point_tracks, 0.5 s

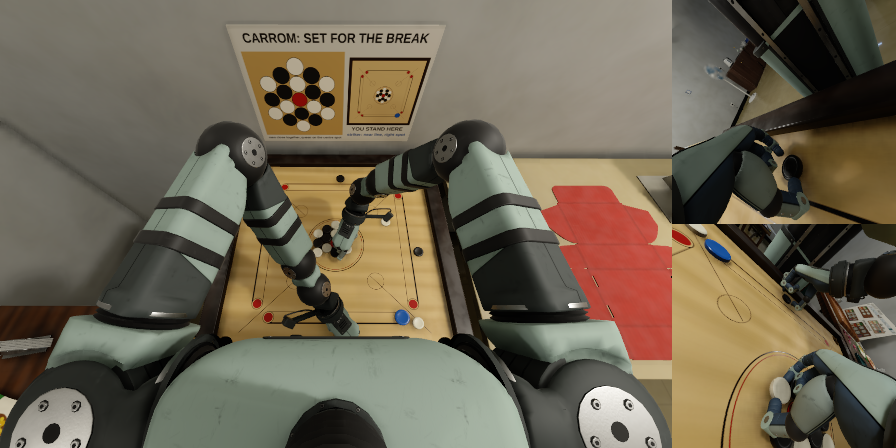R 31 78 728, 0 47 88, -51 76 -40, 15, tips 14 20 91, 14 58 92, 6 38 54, -9 36 48. L 14 283 617, 0 47 88, -71 -62 33, 21, tips 14 -16 91, 14 -62 91, 6 -37 62, -8 -34 55. Base. Head 0 62. Camera 683, 0 -47 -88
0: (347.0, 231.5, 0.622)
1: (348.0, 244.2, 0.735)
2: (342.3, 253.5, 0.721)
3: (0.014, 0.020, 0.091)
4: (0.014, 0.058, 0.092)
5: (0.006, 0.038, 0.054)
6: (-0.009, 0.036, 0.048)
10: (341.9, 330.1, 0.511)
11: (335.0, 327.5, 0.623)
12: (346.4, 339.8, 0.610)
13: (0.014, -0.016, 0.091)
14: (0.014, -0.062, 0.091)
15: (0.006, -0.037, 0.062)
16: (-0.008, -0.034, 0.055)
base: (0.000, 0.000, 0.000)
head: (-0.001, 1.082)

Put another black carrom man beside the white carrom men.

0: (346.7, 232.5, 0.628)
1: (346.5, 246.7, 0.738)
2: (343.3, 252.0, 0.730)
3: (0.015, 0.023, 0.089)
4: (0.015, 0.054, 0.090)
5: (0.006, 0.038, 0.055)
10: (341.5, 330.2, 0.520)
11: (334.7, 327.6, 0.633)
12: (346.0, 339.7, 0.620)
13: (0.014, -0.017, 0.091)
14: (0.013, -0.063, 0.092)
